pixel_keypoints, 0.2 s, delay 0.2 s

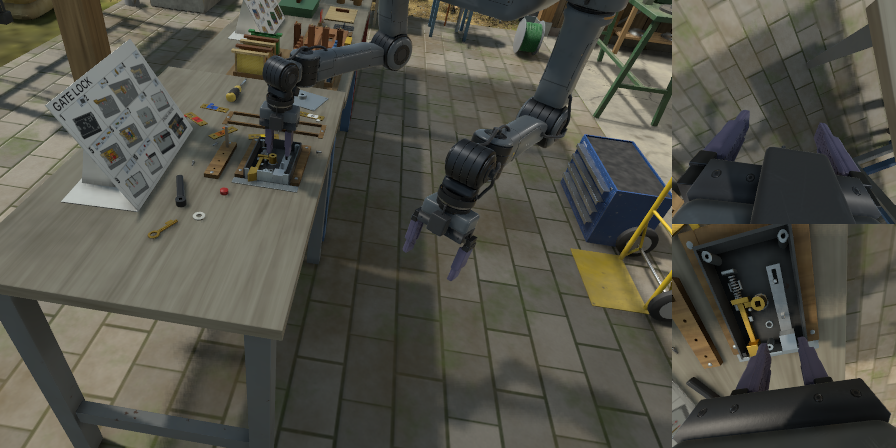R -154 -203 1257, -10 76 64, 98 17 -5, 39. L 186 67 910, -21 82 53, -74 -49 47, 94. Base. Camera 761, 10 -76 -64

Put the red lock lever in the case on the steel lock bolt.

R425295516416351524435364507 L615473500 B500500500
